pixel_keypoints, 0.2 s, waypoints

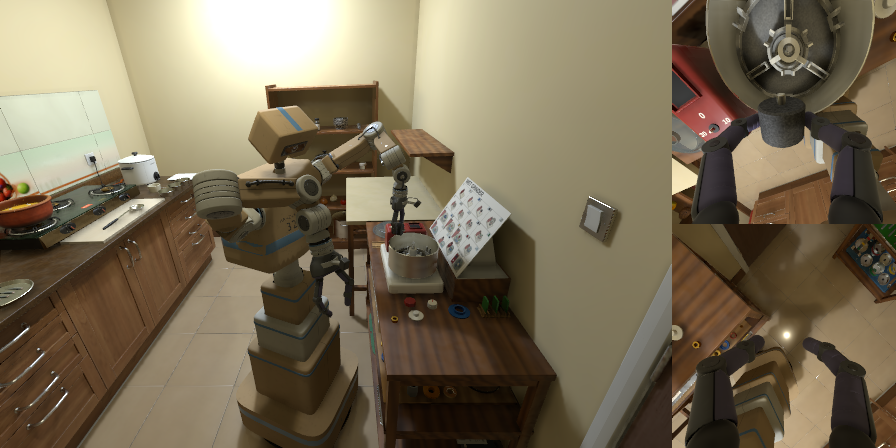R 5 212 812, 26 95 17, -77 30 -56, 45, tips 0 -31 146, 0 30 146. L 258 17 1317, 3 90 44, -49 39 -78, 43, tips 0 28 145, 0 -31 146. Base. Camera 822, -4 -90 -43

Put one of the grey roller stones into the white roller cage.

R489556500t500500500i500501500 L564469493560513497564506488t500455473i500563454 B500500500
